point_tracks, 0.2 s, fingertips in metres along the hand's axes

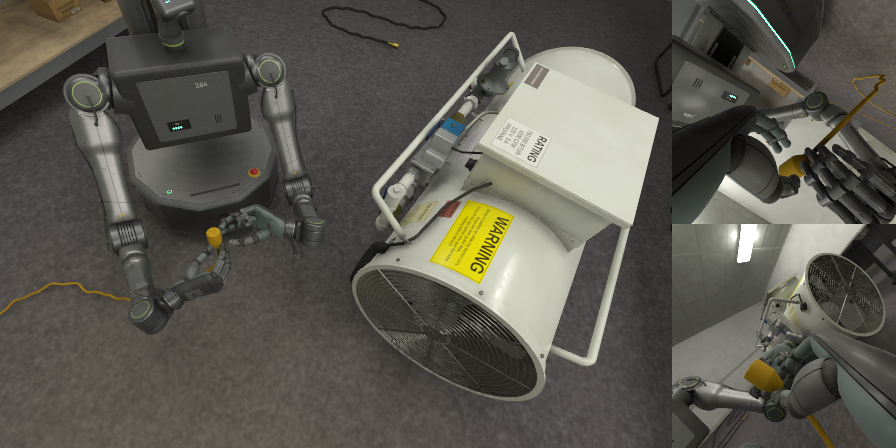R -342 69 1008, 19 -80 57, 98 9 -20, 10, tips 18 38 148, 24 71 149, 3 62 150, -15 58 144, -33 61 130. L -309 32 1015, -79 28 -55, 59 59 -55, 46, tips 18 -24 148, 28 -88 149, 7 -88 149, -12 -48 79, -26 -47 71. Camera 1355, 11 -54 -84
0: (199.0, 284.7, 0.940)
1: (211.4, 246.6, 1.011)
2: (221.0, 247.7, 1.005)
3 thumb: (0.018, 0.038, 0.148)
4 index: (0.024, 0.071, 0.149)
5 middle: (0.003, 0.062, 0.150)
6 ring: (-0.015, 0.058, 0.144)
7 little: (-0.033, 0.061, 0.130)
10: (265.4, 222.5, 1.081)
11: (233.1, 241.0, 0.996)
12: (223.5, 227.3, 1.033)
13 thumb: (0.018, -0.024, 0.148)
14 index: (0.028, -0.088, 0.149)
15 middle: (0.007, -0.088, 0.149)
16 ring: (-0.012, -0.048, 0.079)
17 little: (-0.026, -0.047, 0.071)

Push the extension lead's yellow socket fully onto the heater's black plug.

0: (199.1, 284.7, 0.939)
1: (213.0, 246.7, 1.009)
2: (219.4, 247.4, 1.005)
3 thumb: (0.022, 0.073, 0.134)
4 index: (0.024, 0.052, 0.142)
5 middle: (0.005, 0.051, 0.144)
6 ring: (-0.014, 0.057, 0.143)
10: (257.5, 226.0, 1.068)
11: (223.1, 242.9, 0.986)
12: (215.5, 231.6, 1.016)
13 thumb: (0.017, -0.024, 0.148)
14 index: (0.028, -0.087, 0.149)
15 middle: (0.007, -0.087, 0.149)
16 ring: (-0.012, -0.048, 0.078)
17 little: (-0.025, -0.047, 0.071)
